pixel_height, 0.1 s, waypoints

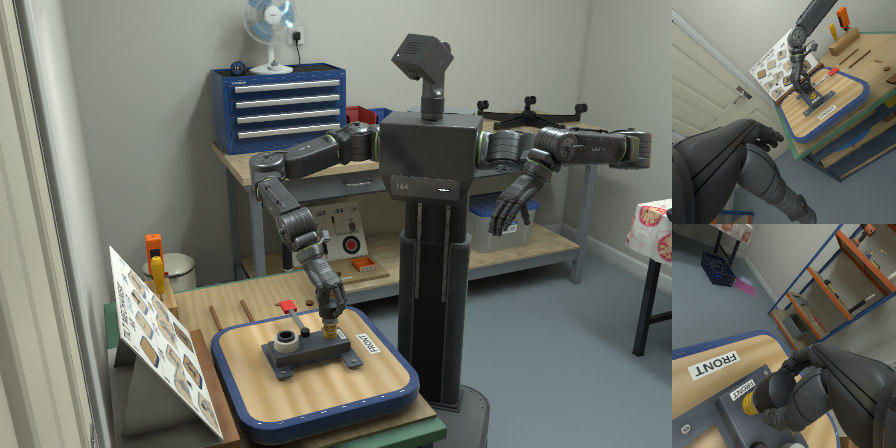R -24 703 1275, -2 100 -1, 67 1 -74, 42, tips 12 11 104, 20 66 105, 5 67 105, -9 36 47, -18 35 43. L 383 521 1310, 0 100 0, 89 0 45, 81, tips 13 10 103, 18 -89 104, 3 -90 105, -11 -90 102, -24 -88 86. Base. Camera 890, 0 36 93, 100 1 0

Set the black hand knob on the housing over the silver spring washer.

R329309177500500500485t501524495i499488498m500488497r500500500l500500500 L509224369 B501500500
